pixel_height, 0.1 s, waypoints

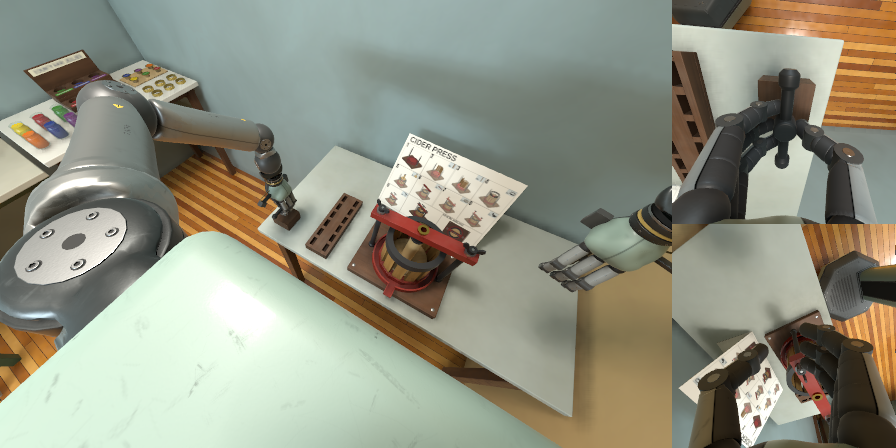R 463 430 168, -1 100 0, -81 -1 -59, 36, tips 0 -27 145, 23 26 147, 0 26 146, -23 26 146. L -205 705 522, 0 100 0, -85 0 53, 20, tips 0 20 144, 23 -9 147, 0 -18 146, -23 -9 147. Base. Camera 801, 0 85 53, 100 0 0

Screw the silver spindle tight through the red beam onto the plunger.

R565265371500499500499t500500500m500501500r500501500 L282205103500499500485t500480492i500513494m500510497r500512495 B500500500
